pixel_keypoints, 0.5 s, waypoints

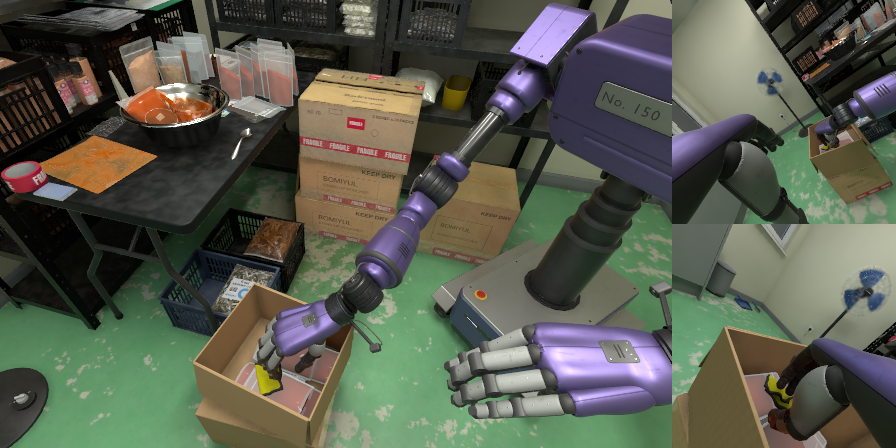R -141 424 1033, -29 76 58, -91 -2 -42, 45, tips 26 46 218, 36 117 219, 7 117 219, -22 119 213, -48 122 191. L 307 293 642, -37 66 65, 93 33 19, 168, tips 26 19 216, 37 -182 218, 7 -183 219, -22 -184 213, -49 -181 180. Camera 1402, 3 -73 -68

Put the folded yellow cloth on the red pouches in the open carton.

R459645416464681426438687421t500500500i500500500m500500500r500500500l500500500 L716696500t500500500
